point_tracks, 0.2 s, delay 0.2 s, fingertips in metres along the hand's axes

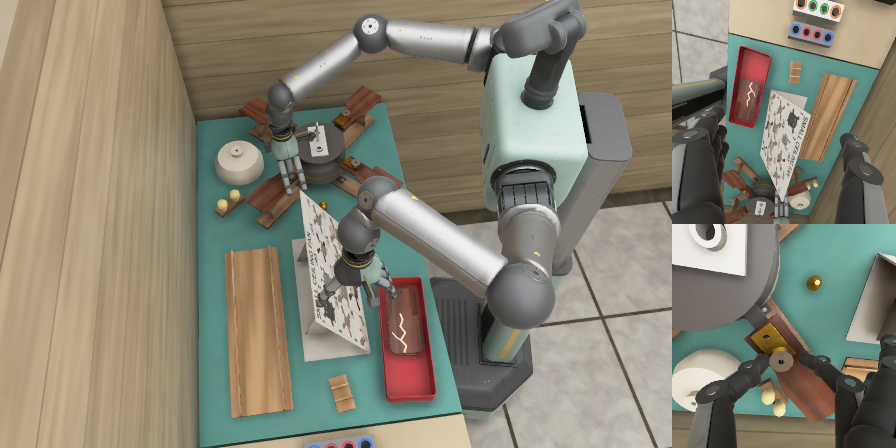R -148 -166 1819, 3 59 81, 35 75 -56, 32, tips 0 -26 145, 23 101 130, 0 24 147, -23 99 133. L 42 144 1255, 1 56 83, -96 22 -14, 126, tips 0 76 145, 23 -74 147, 0 -74 147, -23 -74 147. Base. Camera 1565, 0 -56 -83
0: (282.1, 140.7, 1.722)
1: (283.6, 162.5, 1.833)
2: (288.8, 174.5, 1.804)
3 thumb: (0.000, -0.026, 0.145)
4 index: (0.023, 0.101, 0.130)
5 middle: (0.000, 0.024, 0.147)
6 ring: (-0.023, 0.099, 0.133)
10: (356.3, 263.1, 1.155)
11: (321.2, 300.2, 1.245)
12: (388.2, 283.7, 1.265)
13 thumb: (0.000, 0.076, 0.145)
14 index: (0.023, -0.074, 0.147)
15 middle: (0.000, -0.074, 0.147)
16 ring: (-0.023, -0.074, 0.147)
base: (0.000, 0.000, 0.000)

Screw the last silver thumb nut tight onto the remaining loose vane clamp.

0: (280.5, 142.1, 1.718)
1: (278.1, 166.8, 1.823)
2: (294.1, 169.7, 1.813)
3 thumb: (0.000, -0.025, 0.145)
6 ring: (-0.023, 0.103, 0.129)
10: (356.5, 263.5, 1.155)
11: (321.3, 300.5, 1.245)
12: (388.3, 284.0, 1.265)
